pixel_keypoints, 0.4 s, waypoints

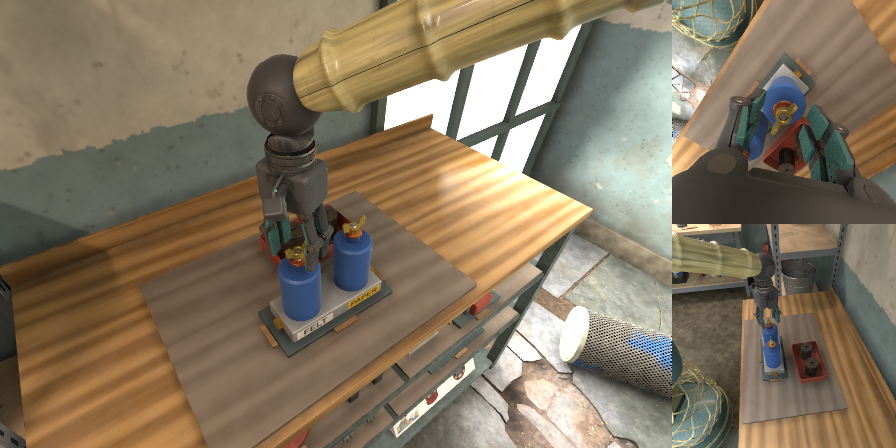R -59 33 563, -1 76 65, -88 -32 35, 56. Camera 593, 1 -76 -65

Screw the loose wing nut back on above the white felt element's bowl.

R456433504484520550439542455
